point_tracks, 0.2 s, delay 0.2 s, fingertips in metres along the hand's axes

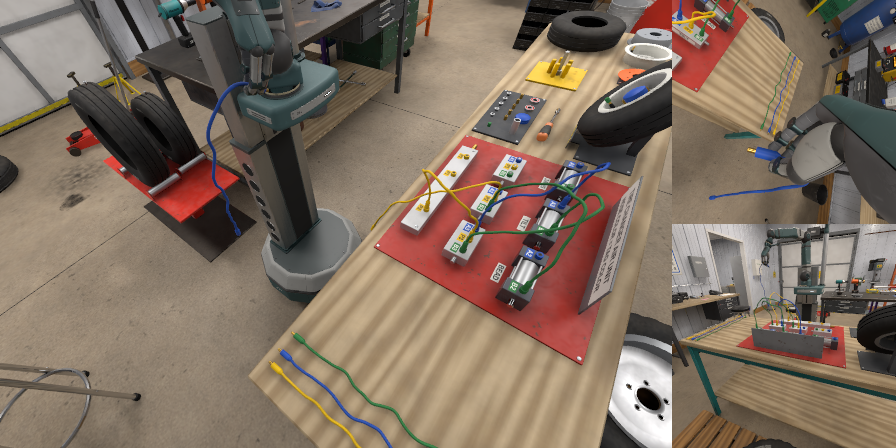R -140 -236 508, -24 51 83, 52 78 -33, 2, tips 12 36 124, 24 55 126, 4 52 124. Base. Camera 1570, -8 -62 -78
0: (253.0, 3.8, 0.408)
1: (249.3, 78.8, 0.511)
2: (255.1, 87.2, 0.504)
3 thumb: (0.012, 0.036, 0.124)
4 index: (0.024, 0.055, 0.126)
5 middle: (0.004, 0.052, 0.124)
base: (0.000, 0.000, 0.000)

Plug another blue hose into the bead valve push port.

0: (252.7, 4.5, 0.409)
1: (249.2, 79.8, 0.511)
2: (254.4, 87.2, 0.504)
3 thumb: (0.018, 0.062, 0.113)
4 index: (0.020, 0.040, 0.120)
5 middle: (0.005, 0.041, 0.118)
